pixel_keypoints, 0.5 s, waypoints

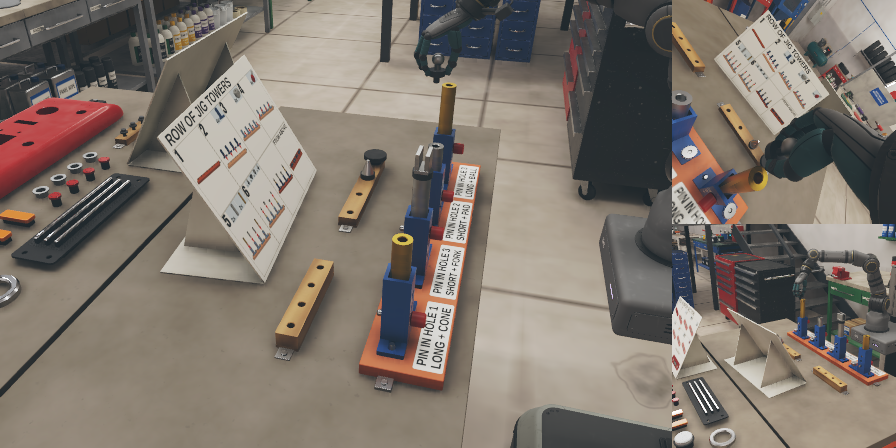R 195 -297 1142, 0 84 55, -100 -3 4, 25, tips 13 20 104, 18 57 105, 3 57 105. Base. Camera 1521, 0 -84 -54

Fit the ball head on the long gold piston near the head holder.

R620169506621266506605265505t502520494i499488497m501493497 B500500500
